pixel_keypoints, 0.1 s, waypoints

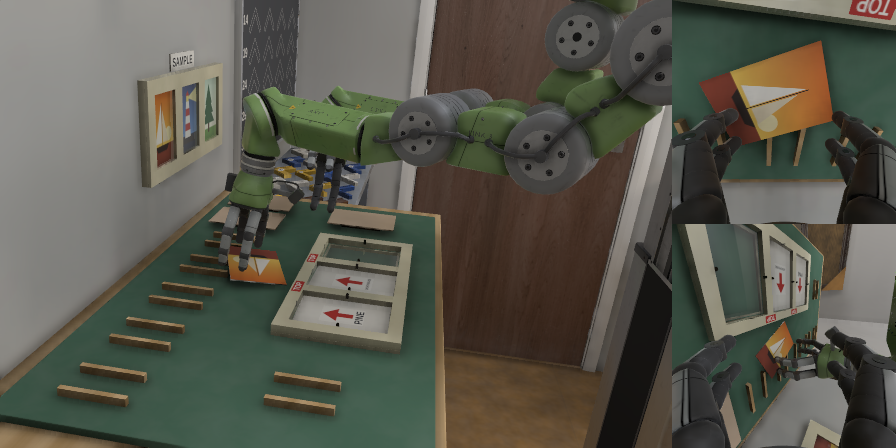R -30 -78 1204, -17 77 -62, -2 -63 -78, 107, tips 18 -61 147, 18 61 147, -18 61 146, -18 -61 146. L -173 46 1082, -22 93 30, -9 29 -95, 105, tips 18 62 147, 18 -59 147, -18 -60 147, -18 60 147. Base. Camera 489, 7 -93 -35

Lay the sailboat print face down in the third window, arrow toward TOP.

R495382501486473502483407499t500500500i500501500m500500500r500500500 L419443501394549504419522498t500499500i500498500m500498500r500502500 B501500500
